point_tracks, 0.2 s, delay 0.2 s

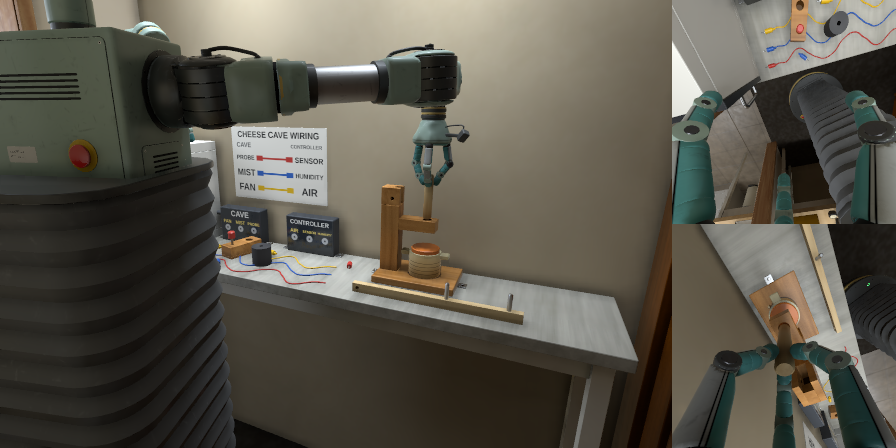R 237 -110 1037, 1 96 27, -99 4 -13, 16, tips 0 -15 146, 14 8 146, -14 8 146. L -468 -236 1107, 0 96 28, 98 5 -18, 142, tips 0 82 147, 71 -41 147, -71 -41 147. Base. Camera 1296, -1 -96 -28
0: (431.6, 130.9, 1.004)
1: (435.6, 179.2, 1.039)
2: (422.0, 179.6, 1.035)
3: (0.000, -0.015, 0.146)
4: (0.014, 0.008, 0.146)
5: (-0.014, 0.008, 0.146)
10: (156.2, 89.0, 1.074)
11: (189.3, 136.0, 1.092)
12: (134.8, 135.4, 1.121)
13: (0.000, 0.082, 0.147)
14: (0.071, -0.041, 0.147)
15: (-0.071, -0.041, 0.147)
base: (0.000, 0.000, 0.000)

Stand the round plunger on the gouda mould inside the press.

0: (430.0, 149.1, 1.016)
1: (431.7, 196.3, 1.050)
2: (423.8, 196.7, 1.048)
3: (0.000, 0.001, 0.138)
4: (-0.005, -0.004, 0.133)
5: (0.005, -0.004, 0.134)
10: (156.1, 89.0, 1.073)
11: (189.3, 136.0, 1.092)
12: (134.8, 135.4, 1.121)
